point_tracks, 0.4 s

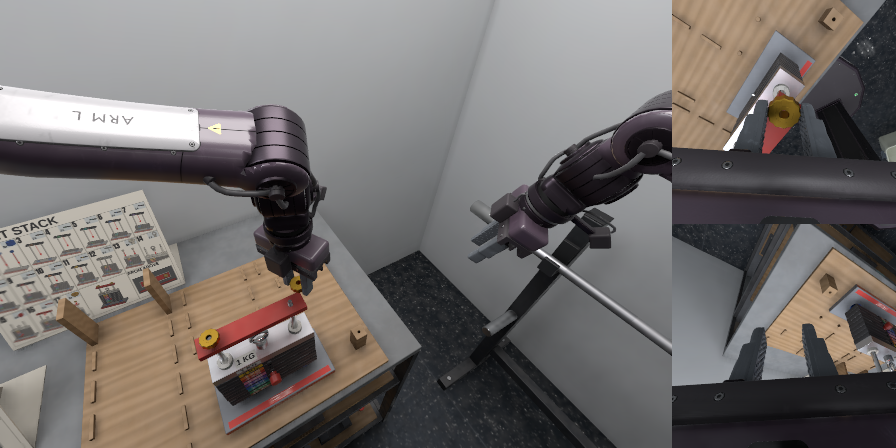R 262 43 534, -35 52 78, -43 65 -63, 34. L -68 104 516, 0 71 70, 86 36 -37, 30. Base. Camera 759, 0 -72 -70
0: (535.1, 210.2, 0.440)
1: (479.1, 236.4, 0.551)
2: (475.5, 257.1, 0.517)
10: (289.3, 235.4, 0.432)
11: (308.6, 287.8, 0.507)
12: (285.7, 275.5, 0.525)
base: (0.000, 0.000, 0.000)

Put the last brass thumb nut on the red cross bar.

0: (535.0, 210.2, 0.440)
1: (479.0, 236.4, 0.551)
2: (475.4, 257.2, 0.517)
10: (285.8, 235.8, 0.429)
11: (298.6, 284.6, 0.509)
12: (289.5, 279.7, 0.517)
